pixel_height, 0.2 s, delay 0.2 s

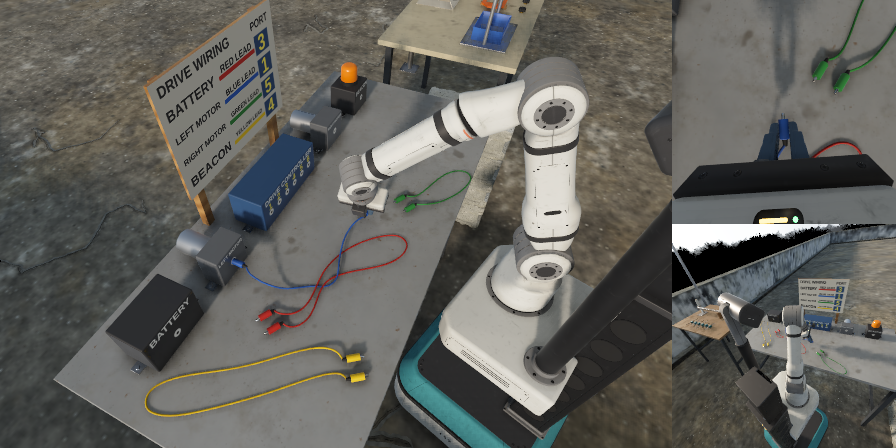R 69 807 727, 14 91 40, 95 -1 -32, 14. Base. Camera 852, -1 77 64, 100 1 0

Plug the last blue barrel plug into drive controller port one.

R356201080491466504486 B500500500
